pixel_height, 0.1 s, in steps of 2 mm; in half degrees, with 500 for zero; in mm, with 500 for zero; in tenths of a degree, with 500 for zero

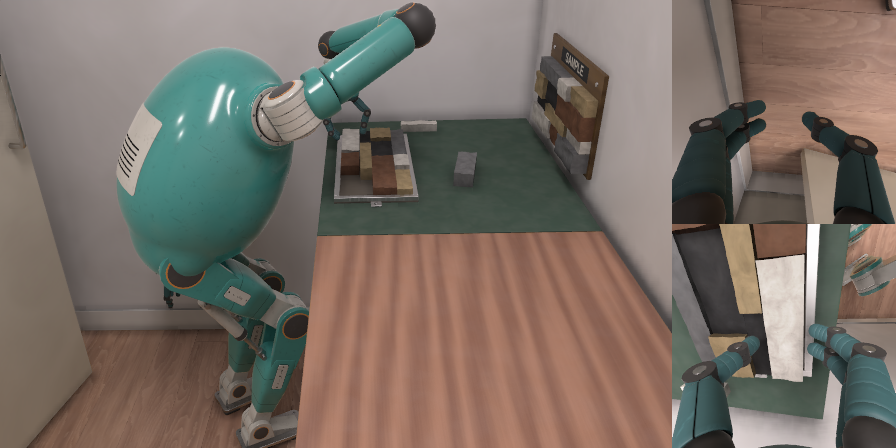R 15 626 1641, 16 99 -2, -99 16 4, 54, tips 0 -36 145, 12 35 146, -12 34 146. L -588 1236 1752, -6 100 5, -1 5 -100, 40, tips 0 29 146, 12 -28 147, -12 -28 147. Base. Camera 1484, -2 49 87, 100 3 0

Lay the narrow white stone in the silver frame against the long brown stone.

R352124436500508501491t500504500i500495500m500496500 L172297124500500500501t500500500i500500500m500500500 B500500500
